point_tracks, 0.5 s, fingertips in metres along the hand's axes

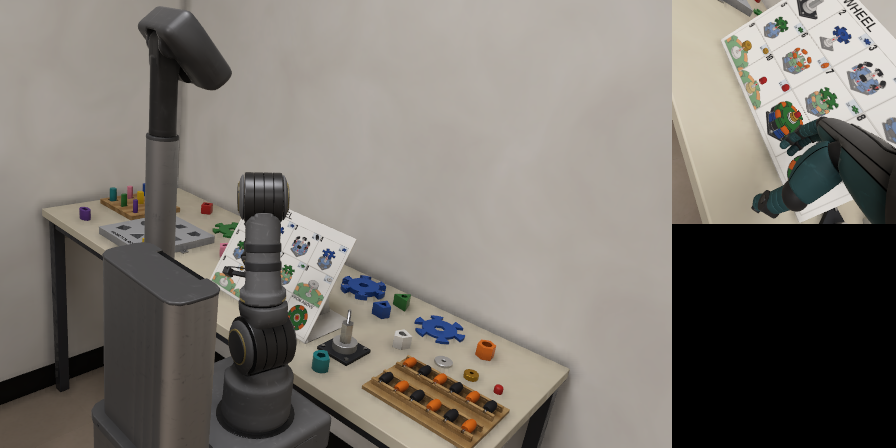R -185 214 1480, -13 94 33, 27 -28 92, 60, tips 12 3 104, 17 75 106, 3 76 105. Base. Camera 1597, 13 -93 -33
0: (267.3, 263.8, 1.441)
1: (257.0, 313.1, 1.443)
2: (269.0, 300.1, 1.516)
3 thumb: (0.012, 0.003, 0.104)
4 index: (0.017, 0.075, 0.106)
5 middle: (0.003, 0.076, 0.105)
base: (0.000, 0.000, 0.000)

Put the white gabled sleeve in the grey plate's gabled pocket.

0: (267.3, 263.8, 1.440)
1: (256.9, 313.1, 1.442)
2: (269.0, 300.1, 1.516)
3 thumb: (0.012, 0.002, 0.104)
base: (0.014, -0.108, 0.034)
